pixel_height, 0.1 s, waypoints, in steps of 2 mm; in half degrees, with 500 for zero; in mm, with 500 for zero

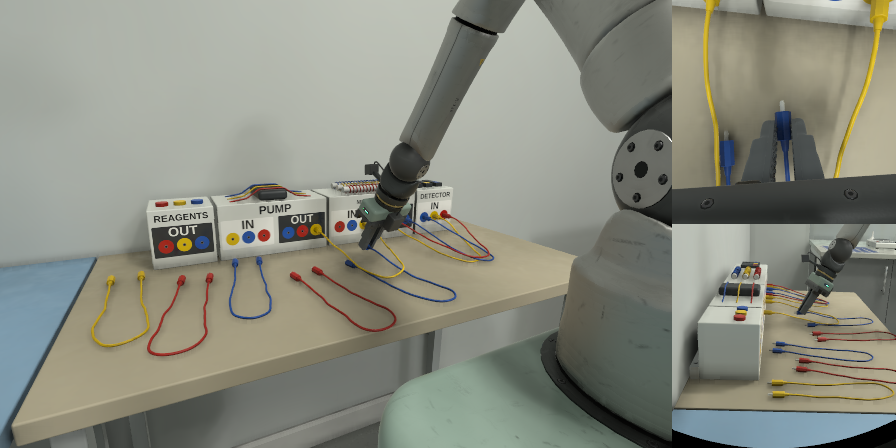R 73 249 785, -31 86 40, 79 0 61, 12. Camera 1072, 0 25 97, 100 -1 0

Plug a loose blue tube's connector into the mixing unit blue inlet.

R365223432500511500489
